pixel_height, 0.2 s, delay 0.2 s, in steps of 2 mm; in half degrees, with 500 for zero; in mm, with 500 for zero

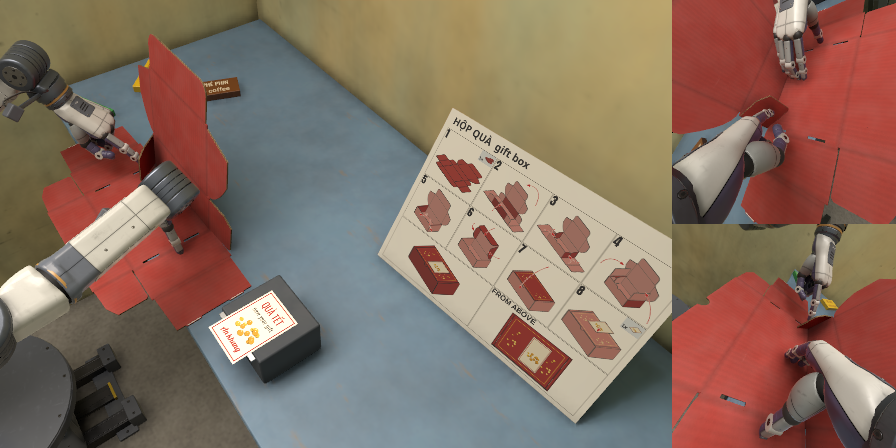R -328 789 673, 0 100 3, -50 -3 87, 96, tips 15 -12 123, 21 106 124, 4 106 126, -12 106 122, -28 105 102. L -502 765 846, -13 99 1, -99 -13 8, 0, tips 34 -83 88, 26 -139 102, 6 -40 64, -10 -38 59, -22 -38 55. Camera 1604, 0 76 65, 100 1 0

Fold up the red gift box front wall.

R168229403497500500500t500500500i500500500m498504500r500500500l500500500 L108163418500485504500t500500500i502492489m500500500r500500500l500500500
